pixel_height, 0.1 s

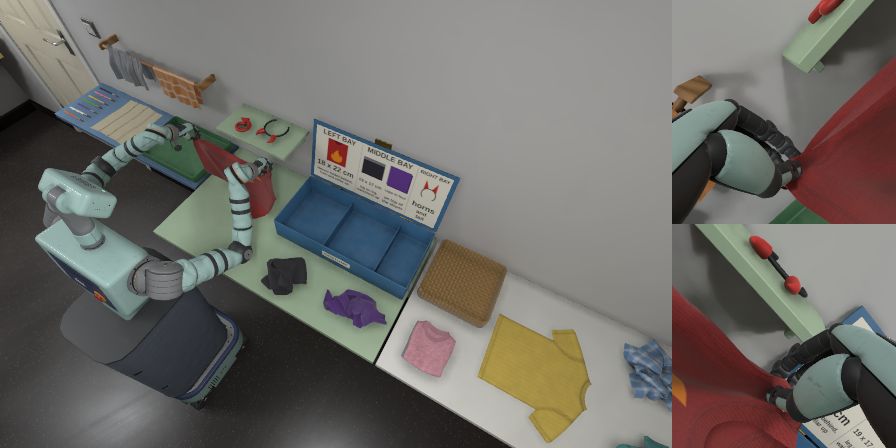R -275 1106 993, 17 94 29, 48 -33 81, 0, tips 12 36 103, 20 46 104, 2 47 105. L -594 1105 1183, 17 94 29, -48 33 -81, 0, tips 13 -38 102, 18 -49 105, 2 -46 104. Base. Camera 1385, 0 83 56, 100 -1 0

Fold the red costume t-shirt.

R265170286500500499500t504526485i496483492m502491495 L195136287501500499500t503477487i499521490m501507496 B500500500
